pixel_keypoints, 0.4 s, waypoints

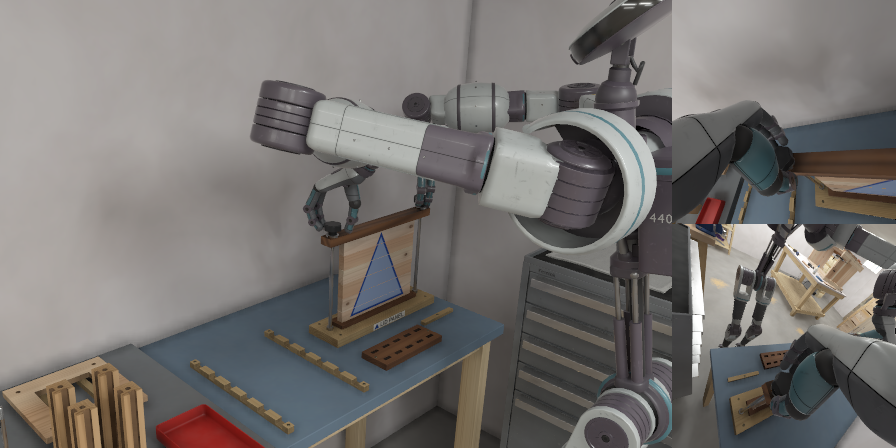R 245 -76 1966, -5 95 32, 1 32 -95, 51, tips 21 22 153, 29 93 154, 6 93 154. L -3 -1 1737, -2 94 35, 94 13 -30, 51, tips 21 -22 153, 30 -94 154, 6 -94 155. Base. Camera 894, 3 -94 -33

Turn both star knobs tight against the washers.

R588395500580453497591462504t500500499i500500500m500501500 L499429500510498506485498492t500500500m500500499 B500500500
